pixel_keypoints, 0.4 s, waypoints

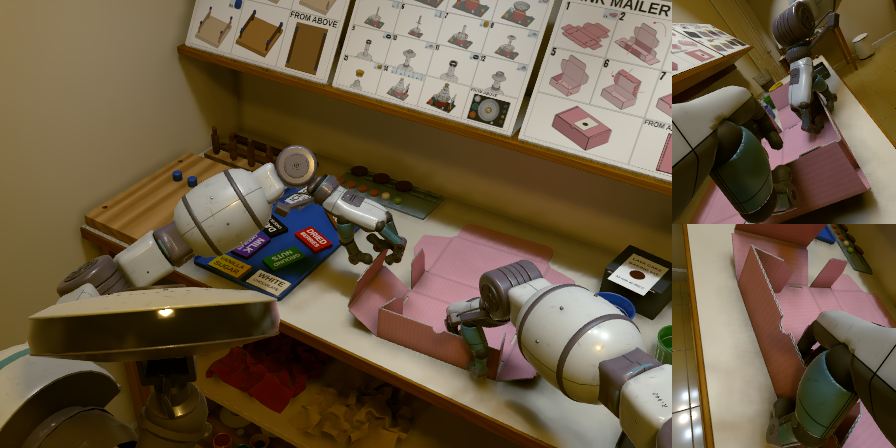R 244 258 1421, 4 89 45, -26 -42 87, 26, tips 23 26 133, 25 90 135, 8 54 93. L 88 79 1495, 33 85 41, -86 9 51, 12, tips 24 -36 129, 26 -84 135, 8 -54 92. Base. Camera 1852, 0 -82 -57

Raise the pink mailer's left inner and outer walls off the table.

R627634512633727505621705509t499504498i499511507m500500499 L553490484567570483584566480t500503504i500500500m500500500 B500500500
